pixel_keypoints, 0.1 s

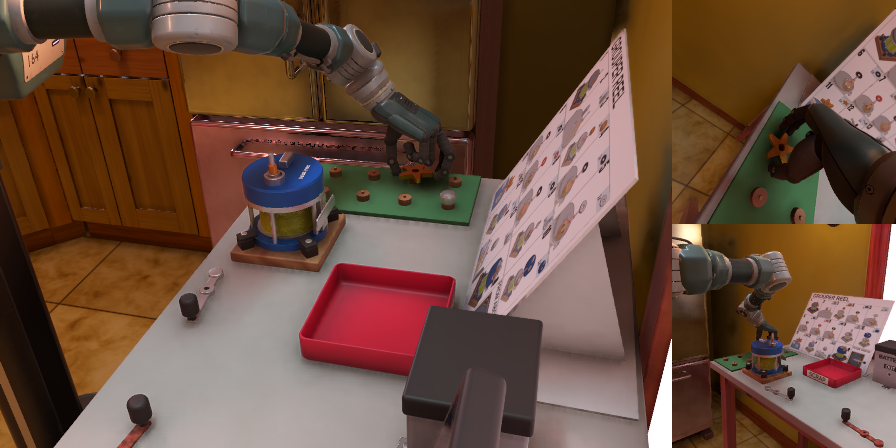R 134 -90 1140, 7 85 51, 97 7 -25, 54, tips 15 13 124, 24 82 125, 6 82 125, -10 40 66, -22 39 60. Base. Camera 554, -6 -85 -52

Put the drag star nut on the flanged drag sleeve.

R579314500560416500601419501t500502500i500498500m500497500r500500500l500500499
